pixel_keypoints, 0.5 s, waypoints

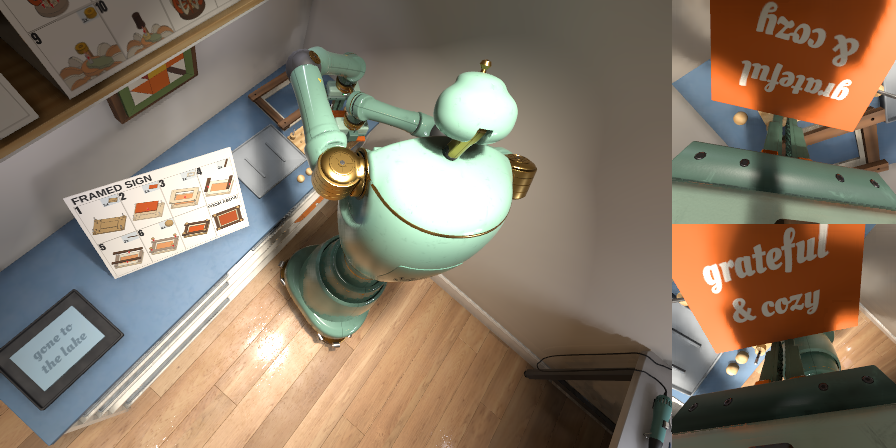R 24 -291 1362, -25 35 90, 95 -9 30, 6. L 0 -428 1409, -24 36 90, -95 9 -29, 7. Base. Camera 1986, 24 -35 -90

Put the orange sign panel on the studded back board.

R516345503502376501512373505 L502293496491328495499326498 B500500500
